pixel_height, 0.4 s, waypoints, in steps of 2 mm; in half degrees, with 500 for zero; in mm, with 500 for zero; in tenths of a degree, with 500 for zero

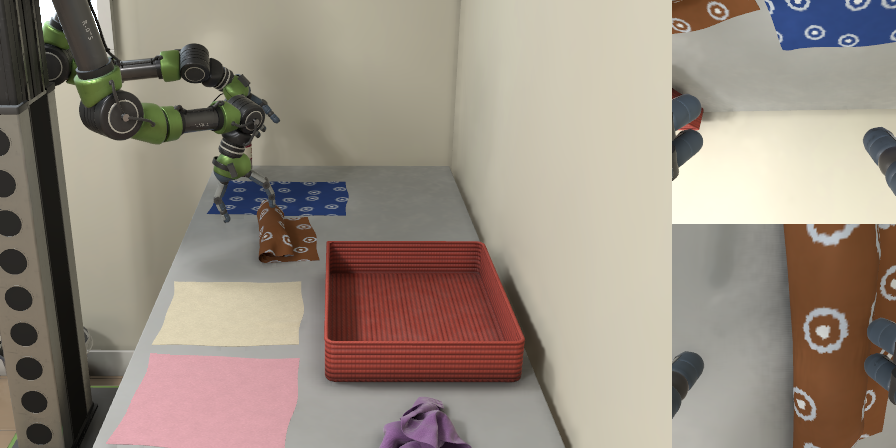R -211 723 1916, 31 95 5, 94 -31 15, 99, tips 0 -59 145, 12 58 147, -12 57 147. L -177 559 2099, 68 71 -20, 28 0 96, 99, tips 0 58 146, 12 -57 147, -12 -58 146. Base. Camera 1587, 0 37 93, 100 0 0

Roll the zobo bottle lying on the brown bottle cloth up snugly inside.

R238215422500500500501t500500500i500500500m500500500 L265123514500500500501t500500500i500500500m500500500 B500500500
